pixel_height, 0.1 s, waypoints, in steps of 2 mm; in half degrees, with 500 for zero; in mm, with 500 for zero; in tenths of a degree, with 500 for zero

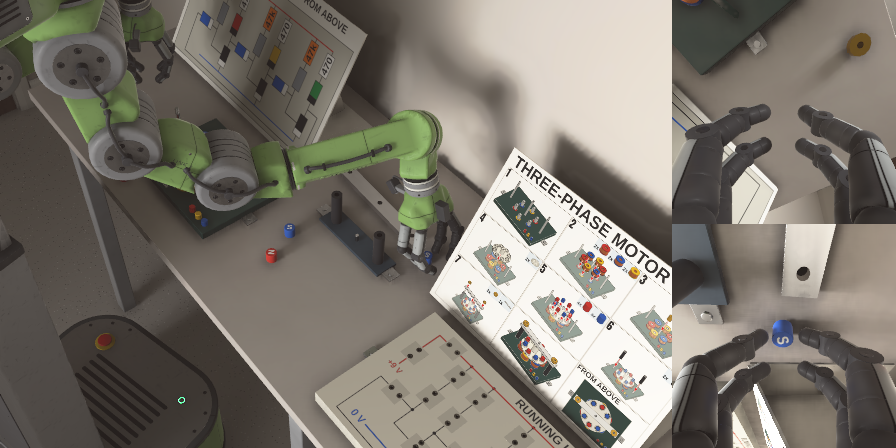R 177 1198 964, 19 95 -23, 76 0 65, 27, tips 19 -22 146, 18 22 147, -18 21 147, -18 -22 147. L -367 1115 1370, 1 100 0, -100 1 -4, 24, tips 18 20 147, 18 -20 146, -18 -20 146, -18 20 146. Base. Camera 2005, 0 75 66, 100 0 0

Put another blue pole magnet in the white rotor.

R433257403500500501498t500502500i500498500m500497500r500502500 L148070445500500500499t500501499i500500500m500501500r500500500 B499500500
